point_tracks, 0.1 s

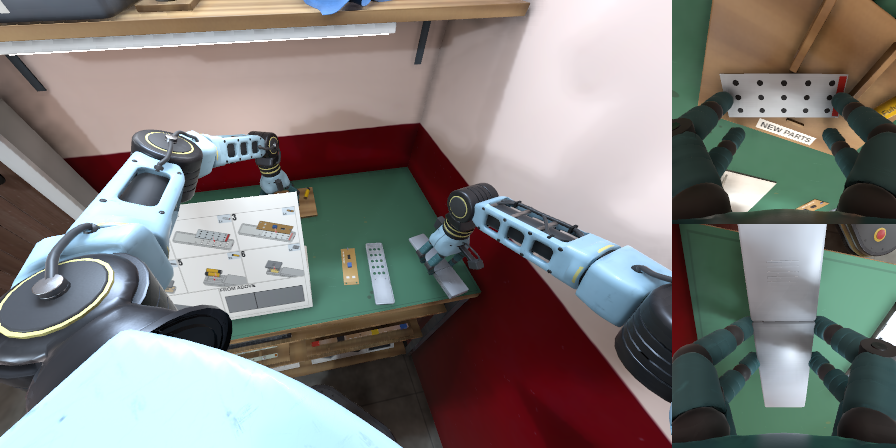R 266 99 650, 0 64 77, -93 28 -22, 42, tips 18 -29 131, 19 29 131, -19 29 131, -19 -29 131. L -180 -58 820, 8 71 70, 80 -46 37, 82, tips 19 48 131, 19 -51 131, -19 -46 131, -19 46 131. Base. Head 31 50. Camera 626, 0 -63 -77
0: (452.5, 232.9, 0.557)
1: (445.7, 256.8, 0.656)
2: (425.9, 264.1, 0.643)
3: (0.018, -0.029, 0.131)
4: (0.019, 0.029, 0.131)
5: (-0.019, 0.029, 0.131)
6: (-0.019, -0.029, 0.131)
10: (271.5, 174.9, 0.736)
11: (294.3, 198.8, 0.839)
12: (267.0, 212.3, 0.801)
13: (0.019, 0.048, 0.131)
14: (0.019, -0.051, 0.131)
15: (-0.019, -0.046, 0.131)
16: (-0.019, 0.046, 0.131)
base: (0.000, 0.000, 0.000)
head: (0.548, 0.881)

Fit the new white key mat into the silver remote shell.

0: (452.6, 232.8, 0.557)
1: (443.4, 257.6, 0.655)
2: (428.4, 263.1, 0.644)
3: (0.018, -0.002, 0.122)
4: (0.018, -0.014, 0.109)
5: (-0.019, -0.016, 0.106)
6: (-0.020, 0.015, 0.106)
10: (271.6, 175.3, 0.737)
11: (292.1, 200.3, 0.837)
12: (269.4, 211.5, 0.805)
13: (0.019, 0.040, 0.131)
14: (0.019, -0.037, 0.132)
15: (-0.019, -0.035, 0.131)
16: (-0.019, 0.035, 0.131)
